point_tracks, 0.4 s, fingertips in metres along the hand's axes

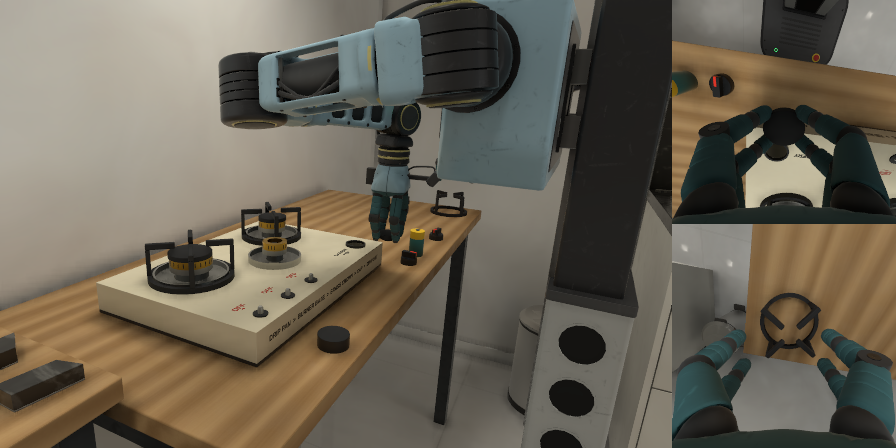R 366 -145 1434, -3 96 28, -97 -9 22, 78, tips 19 -47 131, 19 47 131, -19 47 131, -19 -47 131. L 102 16 913, -4 96 28, -32 25 -91, 23, tips 20 19 130, 19 -20 130, -19 -20 130, -19 20 130. Base. Camera 361, 3 -96 -28
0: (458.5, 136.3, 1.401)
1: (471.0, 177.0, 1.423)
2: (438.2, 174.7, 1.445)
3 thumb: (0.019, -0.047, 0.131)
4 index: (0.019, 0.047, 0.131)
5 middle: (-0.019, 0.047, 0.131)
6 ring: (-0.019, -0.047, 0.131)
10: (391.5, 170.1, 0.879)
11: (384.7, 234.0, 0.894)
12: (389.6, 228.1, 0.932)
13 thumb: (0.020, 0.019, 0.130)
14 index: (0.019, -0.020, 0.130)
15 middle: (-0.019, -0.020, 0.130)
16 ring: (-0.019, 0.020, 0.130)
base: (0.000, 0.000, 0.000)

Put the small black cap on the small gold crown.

0: (458.4, 136.1, 1.400)
1: (471.0, 176.8, 1.423)
2: (438.0, 174.5, 1.445)
3 thumb: (0.018, -0.047, 0.131)
4 index: (0.019, 0.047, 0.132)
6 ring: (-0.019, -0.047, 0.132)
10: (339.6, 157.3, 0.843)
11: (334.7, 223.1, 0.864)
12: (339.4, 219.4, 0.889)
13 thumb: (0.019, 0.005, 0.124)
14 index: (0.019, 0.004, 0.119)
15 middle: (-0.019, 0.005, 0.119)
16 ring: (-0.019, -0.005, 0.118)
